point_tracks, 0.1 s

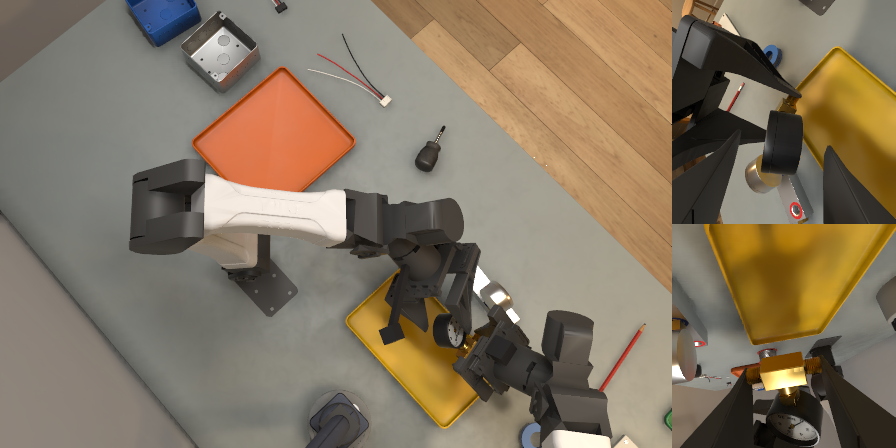R 203 193 1051, -62 -24 75, -59 78 -23, 59. L 159 149 1017, 57 63 53, -72 6 69, 73. Camera 1970, 0 -22 -98
0: (535.1, 383.4, 0.961)
1: (483.2, 329.4, 1.060)
2: (454.9, 372.3, 1.041)
10: (400.8, 277.0, 0.953)
11: (417.7, 323.8, 1.049)
12: (470.4, 326.2, 0.985)

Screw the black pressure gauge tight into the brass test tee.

0: (535.2, 383.4, 0.961)
1: (481.5, 332.0, 1.059)
2: (456.7, 369.5, 1.043)
10: (400.7, 277.0, 0.953)
11: (421.3, 324.0, 1.045)
12: (466.6, 326.0, 0.989)
